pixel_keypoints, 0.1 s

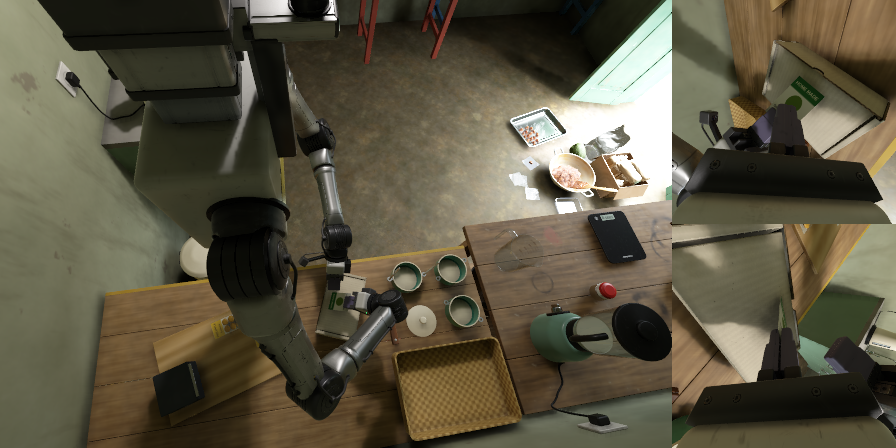R 41 258 1036, -72 11 68, -66 -42 -63, 0. L -6 199 1016, -6 92 39, 0 -39 92, 0. Base. Camera 1192, 4 -38 -93

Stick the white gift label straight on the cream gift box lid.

R543621515516619517511616511 L499548517497593521497600512 B500500500
